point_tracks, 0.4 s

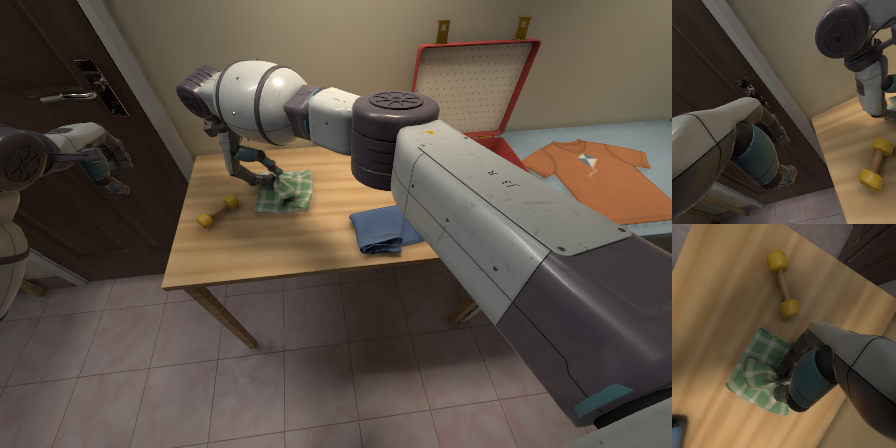R -178 -134 767, 79 35 50, -61 47 64, 24, tips 21 35 152, 29 76 155, 6 81 155. L -460 -104 589, -6 42 91, 28 88 -39, 41, tips 22 -27 153, 29 -88 155, 6 -88 155. Base. Head -6 54. Camera 600, 0 -59 -81
0: (228.4, 154.2, 0.707)
1: (274.6, 170.2, 0.753)
2: (267.3, 179.2, 0.781)
3: (0.021, 0.035, 0.152)
4: (0.029, 0.076, 0.155)
5: (0.006, 0.081, 0.155)
10: (75.0, 134.5, 0.480)
11: (119.4, 186.1, 0.577)
12: (120.0, 163.0, 0.601)
13: (0.022, -0.027, 0.153)
14: (0.029, -0.088, 0.155)
15: (0.006, -0.088, 0.155)
base: (0.000, 0.000, 0.000)
head: (-0.104, 0.942)

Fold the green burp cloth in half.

0: (227.8, 153.2, 0.705)
1: (276.3, 166.6, 0.743)
2: (264.9, 181.0, 0.787)
3: (0.022, 0.022, 0.153)
4: (0.030, 0.093, 0.154)
5: (0.006, 0.092, 0.154)
10: (75.1, 134.7, 0.480)
11: (119.4, 186.3, 0.577)
12: (120.1, 163.1, 0.601)
14: (0.030, -0.089, 0.155)
